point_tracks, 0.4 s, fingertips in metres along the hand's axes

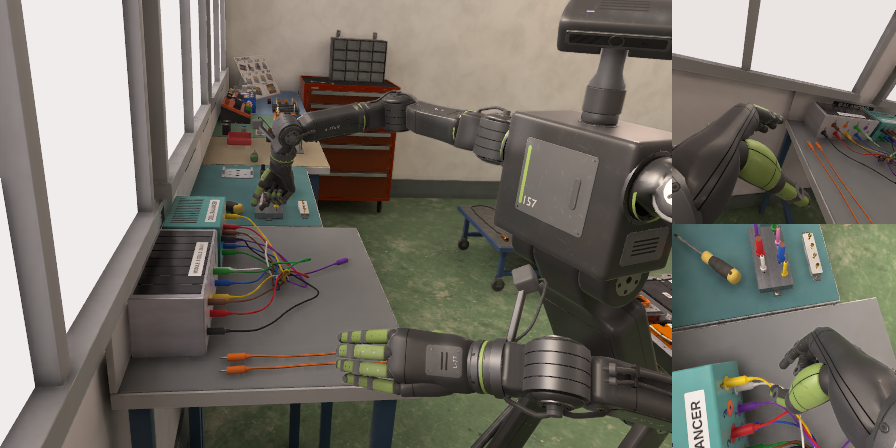R -202 -52 1454, -57 82 3, 36 22 91, 14, tips 15 26 124, 15 67 125, 6 43 74, -10 40 66, -22 39 60. L 66 163 730, -38 20 91, 92 18 34, 96, tips 15 12 123, 21 -106 124, 4 -106 125, -13 -107 122, -28 -104 102. Base. Camera 602, 6 -93 -36
0: (284.2, 165.4, 1.451)
1: (255.3, 201.5, 1.439)
2: (261.6, 204.6, 1.469)
3 thumb: (0.015, 0.026, 0.124)
4 index: (0.015, 0.067, 0.125)
5 middle: (0.006, 0.043, 0.074)
6 ring: (-0.010, 0.040, 0.066)
7 little: (-0.022, 0.039, 0.060)
10: (433.4, 347.0, 0.621)
11: (422.7, 350.6, 0.750)
12: (344.5, 341.8, 0.710)
13 thumb: (0.015, 0.012, 0.123)
14 index: (0.021, -0.106, 0.124)
15 middle: (0.004, -0.106, 0.125)
16 ring: (-0.013, -0.107, 0.122)
17 little: (-0.028, -0.104, 0.102)
base: (0.000, 0.000, 0.000)

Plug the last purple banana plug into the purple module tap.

0: (287.1, 167.9, 1.432)
1: (254.9, 201.4, 1.439)
2: (263.7, 205.7, 1.465)
5 middle: (0.006, 0.044, 0.074)
7 little: (-0.021, 0.039, 0.060)
10: (433.3, 346.9, 0.621)
11: (422.7, 350.5, 0.750)
12: (344.4, 341.7, 0.710)
